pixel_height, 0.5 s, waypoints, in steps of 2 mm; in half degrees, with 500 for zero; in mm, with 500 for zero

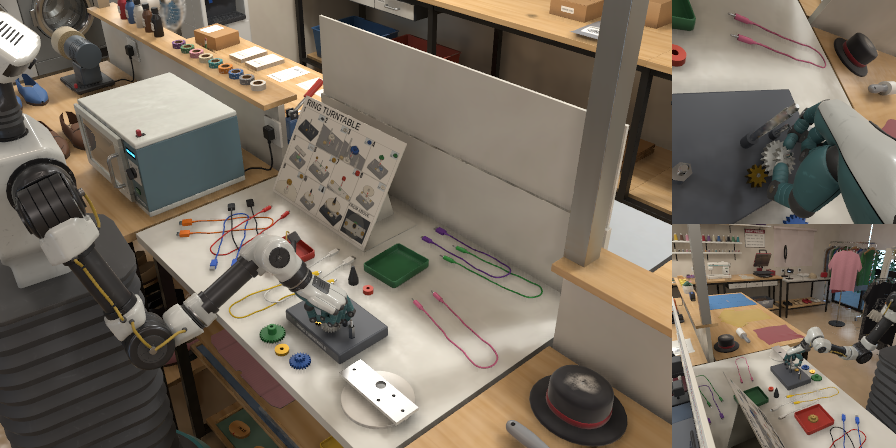R -58 1049 1192, 0 100 0, 99 0 -13, 9, tips 18 30 106, 18 63 108, 7 45 63, -10 43 56, -22 42 51. Camera 1955, -2 55 83, 100 5 0

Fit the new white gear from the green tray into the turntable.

R331326451499486500491t499506497i502491495m500500500r500499500l500500500
